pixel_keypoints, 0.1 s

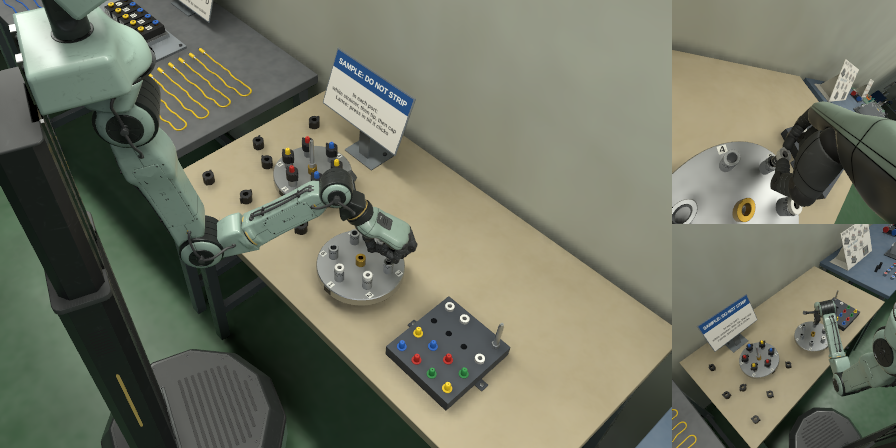R 131 75 1704, 2 65 76, 98 15 -16, 7, tips 23 37 128, 24 73 130, 8 54 76, -13 51 67. Base. Camera 2328, 0 -66 -75

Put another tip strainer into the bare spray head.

R554498501548544500556546501t501504498i501495498m500500500r500499500 B500500500
